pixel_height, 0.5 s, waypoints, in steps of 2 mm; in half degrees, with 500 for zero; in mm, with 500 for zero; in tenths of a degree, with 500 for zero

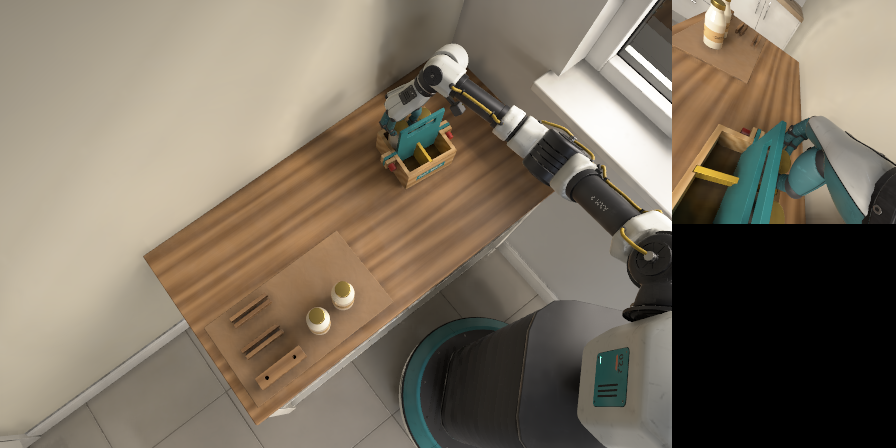R 142 1229 666, 0 100 0, -94 0 -35, 30, tips 14 21 124, 24 66 126, 6 66 126, -10 43 56, -22 42 50. Base. Camera 2170, -2 95 31, 100 2 0

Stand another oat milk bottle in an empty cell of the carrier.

R399126470500500500521t500493500i500513500m500514500r500499505l501498505 B500500500
